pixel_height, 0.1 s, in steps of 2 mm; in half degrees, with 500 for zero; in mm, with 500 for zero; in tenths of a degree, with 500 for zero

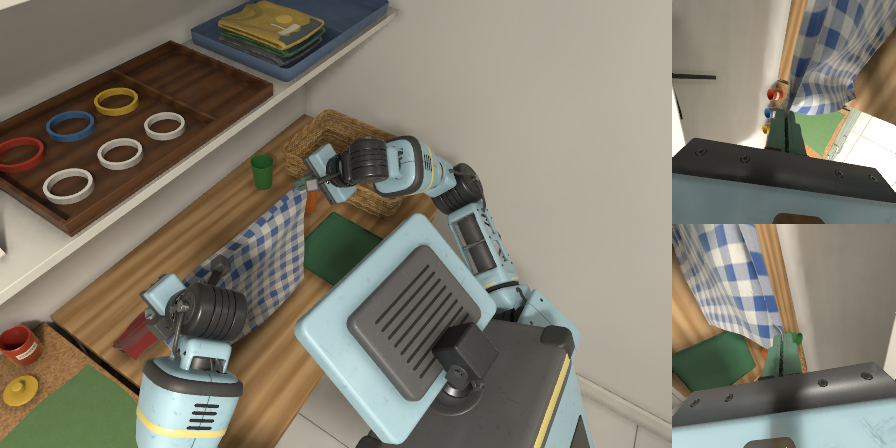R -26 679 728, -60 69 41, -57 -72 39, 2. L -251 678 401, -60 69 41, 57 73 -39, 2. Base. Camera 1867, 5 74 67, 100 -7 0

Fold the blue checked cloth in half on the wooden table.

R307192586496500495498 L165320586496500494499 B500500500
